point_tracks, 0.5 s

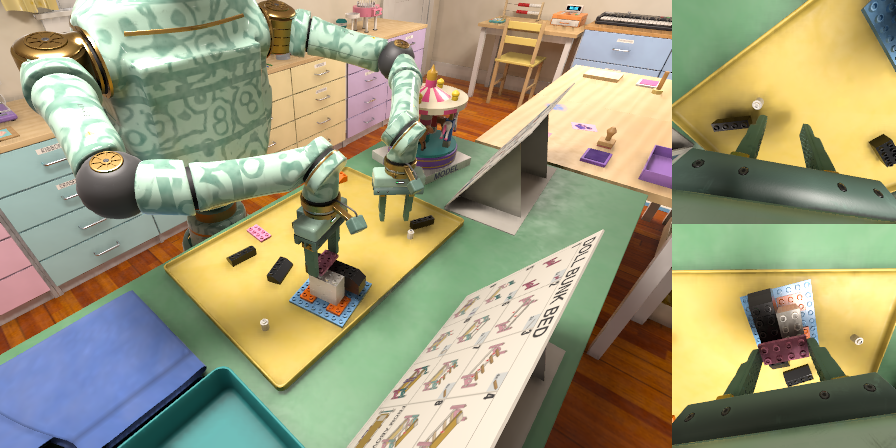R -24 68 716, 1 78 63, -51 55 -66, 63. L 140 -21 873, 1 79 62, -100 2 -2, 47. Base. Camera 598, -1 -78 -62
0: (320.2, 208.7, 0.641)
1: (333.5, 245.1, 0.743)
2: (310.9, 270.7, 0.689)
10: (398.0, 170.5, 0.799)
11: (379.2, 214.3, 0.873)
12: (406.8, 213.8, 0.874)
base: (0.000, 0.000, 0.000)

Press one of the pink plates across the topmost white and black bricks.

0: (320.3, 211.9, 0.645)
1: (332.2, 249.1, 0.745)
2: (312.5, 271.6, 0.696)
10: (398.0, 170.5, 0.799)
11: (379.2, 214.3, 0.873)
12: (406.7, 213.8, 0.874)
